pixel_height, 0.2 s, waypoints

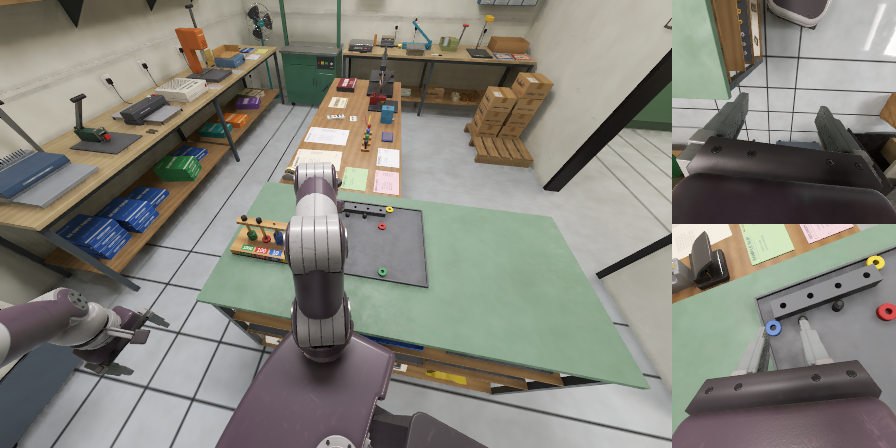R 5 694 683, 25 72 65, 93 -1 -36, 43. L -452 590 119, 0 100 0, -32 0 -95, 94. Base. Head -65 50. Camera 802, 0 77 64, 100 0 0

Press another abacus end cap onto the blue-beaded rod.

R345206081503503499500 L143344212500500500500 B500500500
